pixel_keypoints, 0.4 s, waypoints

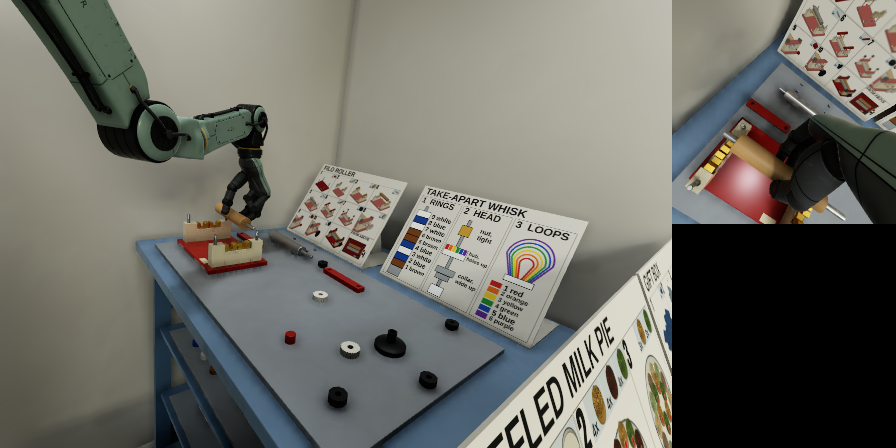R -288 -30 935, -53 84 -15, 56 47 68, 25, tips 20 34 149, 31 79 150, 8 79 150, -13 51 67. Base. Camera 370, 13 -96 -25

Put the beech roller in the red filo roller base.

R418442500389489503397498493t503530489i498483495m499484494r500499501 B500500500
